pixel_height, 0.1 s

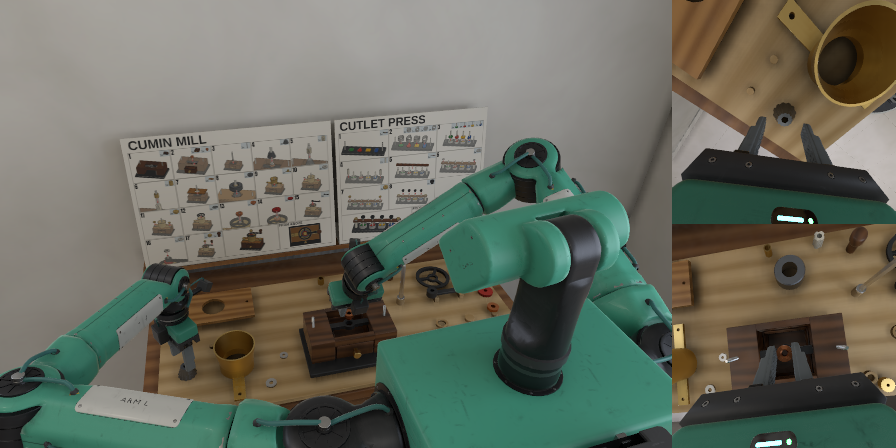R 32 810 879, -11 91 41, 96 0 27, 22. L -335 866 786, 1 100 -2, 69 -2 -72, 52. Camera 932, 0 55 84, 100 0 0

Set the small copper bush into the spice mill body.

R349310119500500500478 L182356066
